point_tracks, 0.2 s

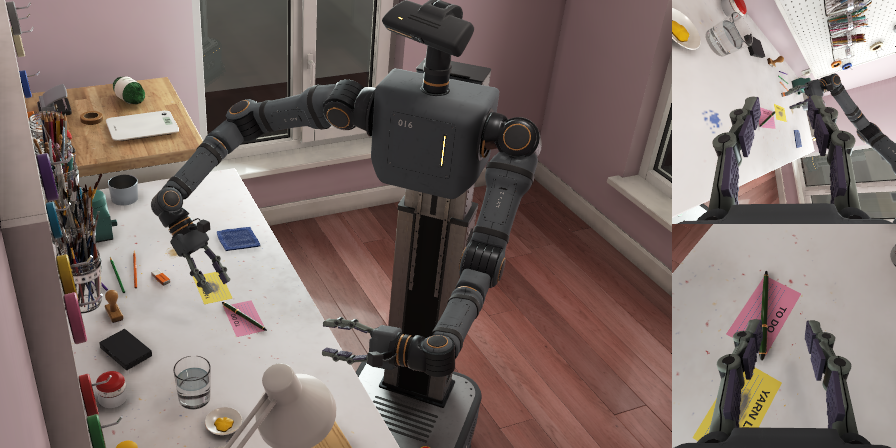R -299 142 2033, 52 85 1, -65 40 -65, 45. L -9 236 1707, -92 -10 39, 4 -99 -17, 50. Camera 1346, 3 -84 -55
0: (188.7, 239.2, 2.032)
1: (223.7, 274.8, 2.054)
2: (204.1, 286.5, 2.012)
10: (385.2, 345.8, 1.661)
11: (331.5, 320.3, 1.702)
12: (330.3, 352.8, 1.713)

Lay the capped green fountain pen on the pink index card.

done
